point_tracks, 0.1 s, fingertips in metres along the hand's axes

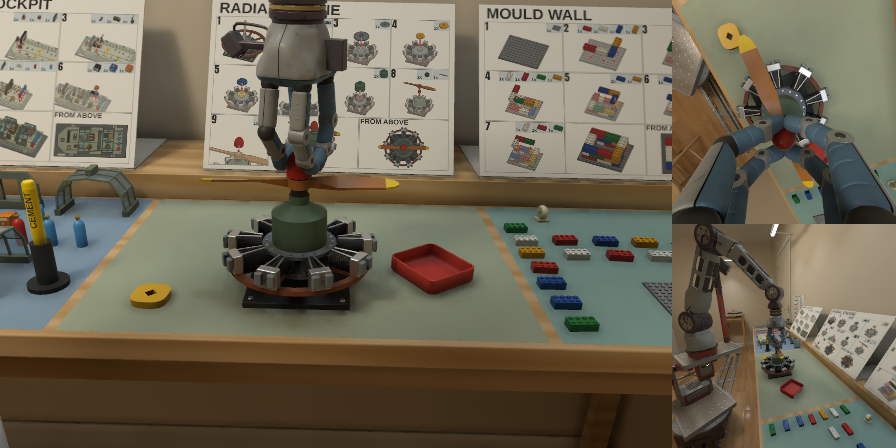R -42 -73 650, -2 91 41, 37 -37 85, 0, tips 19 -6 144, 18 7 144, -18 7 144, -18 -6 144. Base. Camera 355, 2 -92 -40
0: (297.2, 49.7, 0.601)
1: (294.5, 161.6, 0.641)
2: (302.0, 156.7, 0.658)
3 thumb: (0.019, -0.006, 0.144)
4 index: (0.018, 0.007, 0.144)
5 middle: (-0.018, 0.007, 0.144)
6 ring: (-0.018, -0.006, 0.144)
base: (0.000, 0.000, 0.000)

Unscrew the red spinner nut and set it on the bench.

0: (297.3, 50.8, 0.600)
1: (298.4, 163.0, 0.640)
2: (297.8, 157.6, 0.658)
3 thumb: (0.018, 0.001, 0.141)
4 index: (0.018, -0.006, 0.138)
5 middle: (-0.018, -0.006, 0.137)
6 ring: (-0.018, 0.008, 0.137)
